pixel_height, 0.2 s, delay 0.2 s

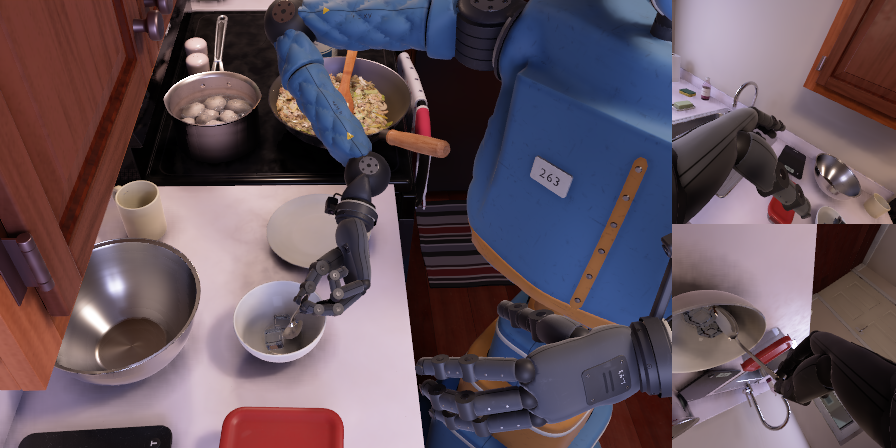R -42 753 586, -76 8 -65, 57 56 -60, 0, tips 17 40 123, 24 54 124, 6 52 124, -14 43 56. L 128 503 343, -64 49 59, 71 9 70, 96, tips 17 13 122, 29 -106 124, 6 -107 125, -18 -107 121. Camera 909, 0 71 70, 100 0 0

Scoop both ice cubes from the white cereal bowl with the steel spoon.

R302313146514515509500t503523490i499485493m500493496r500500500 L473343406
